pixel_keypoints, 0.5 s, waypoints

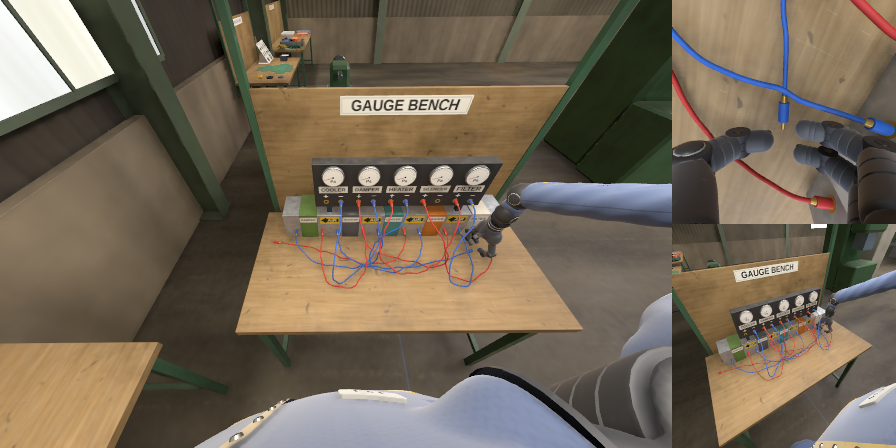R 660 108 1054, 9 56 82, -30 -77 56, 22, tips 0 -23 158, 15 22 160, -15 22 160. Base. Camera 884, -1 -68 -73

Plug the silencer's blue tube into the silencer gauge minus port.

R644520518636544516630533516t500500500i500501500m500500500 B500500500
